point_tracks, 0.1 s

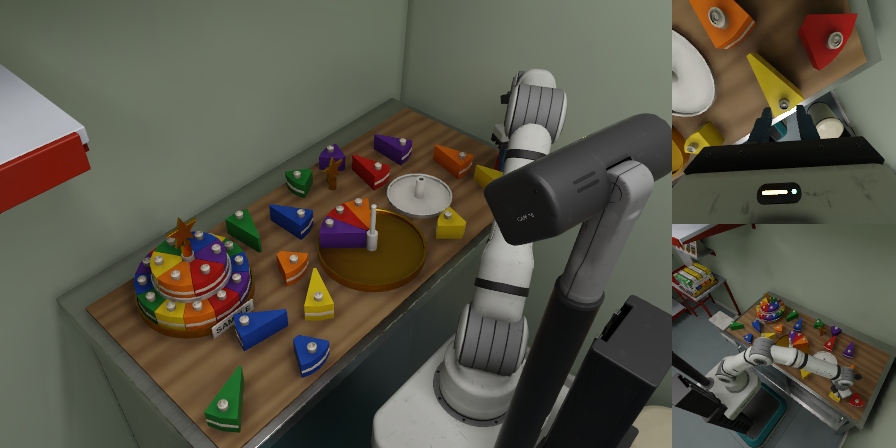R 448 -153 1541, 0 73 68, 96 -19 21, 35. Base. Camera 1941, 0 -73 -68
0: (517.6, 124.6, 1.459)
1: (498.4, 165.6, 1.535)
2: (517.3, 162.0, 1.546)
base: (0.000, 0.000, 0.000)

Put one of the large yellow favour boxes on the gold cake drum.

0: (517.1, 126.9, 1.463)
1: (498.0, 167.8, 1.538)
2: (516.9, 164.1, 1.550)
